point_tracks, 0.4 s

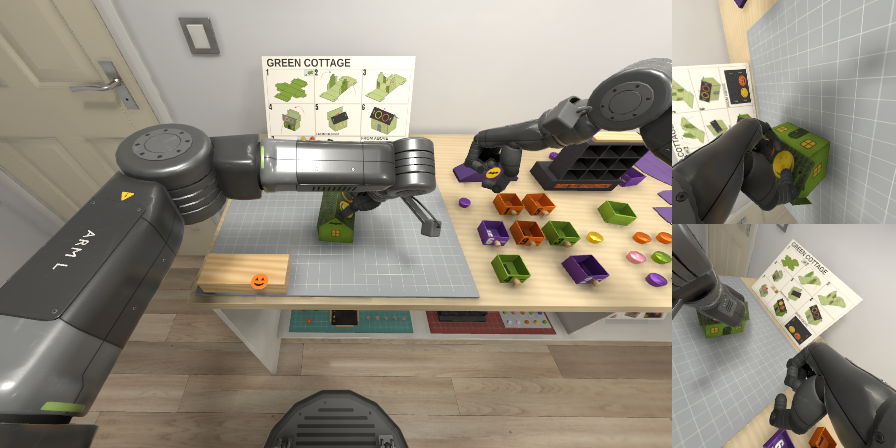R 268 -82 494, -12 70 70, -49 -66 57, 0, tips 17 24 106, 20 35 72, 6 43 75, -10 40 67, -21 39 60. L 23 -28 564, -70 41 58, -44 40 -81, 15, tips 16 -26 106, 17 -68 108, 6 -44 64, -10 -42 58, -21 -41 53. Base. Head 0 45. Camera 493, 0 -65 -76
0: (510.5, 119.8, 0.410)
1: (477.1, 183.6, 0.489)
2: (468.9, 177.8, 0.500)
3: (0.017, 0.024, 0.106)
4: (0.020, 0.035, 0.072)
5: (0.006, 0.043, 0.075)
6: (-0.010, 0.040, 0.067)
7: (-0.021, 0.039, 0.060)
10: (390.3, 183.0, 0.494)
11: (342.1, 213.1, 0.550)
12: (348.5, 207.4, 0.578)
13: (0.016, -0.026, 0.106)
14: (0.017, -0.068, 0.108)
15: (0.006, -0.044, 0.064)
16: (-0.010, -0.042, 0.058)
17: (-0.021, -0.041, 0.053)
base: (0.000, 0.000, 0.000)
head: (-0.001, 0.787)

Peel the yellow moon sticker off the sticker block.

0: (510.3, 119.7, 0.410)
1: (477.1, 183.5, 0.489)
2: (468.7, 177.6, 0.500)
3: (0.017, 0.024, 0.107)
7: (-0.021, 0.038, 0.059)
10: (389.5, 184.6, 0.496)
11: (341.1, 214.7, 0.550)
12: (348.4, 208.2, 0.582)
13: (0.016, -0.023, 0.106)
14: (0.017, -0.072, 0.108)
16: (-0.010, -0.042, 0.057)
17: (-0.021, -0.040, 0.053)
head: (0.001, 0.786)
